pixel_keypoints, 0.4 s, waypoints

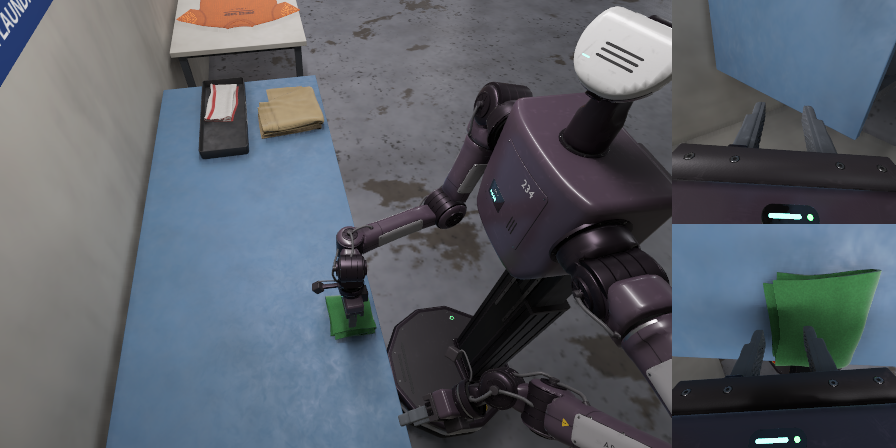R 41 261 1085, 2 73 68, -19 -67 72, 42. L 158 407 794, -70 53 49, 69 32 64, 40. Base. Camera 1105, 0 -60 -80

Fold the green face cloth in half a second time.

R505615496511656514498630501 L623764500 B500500500
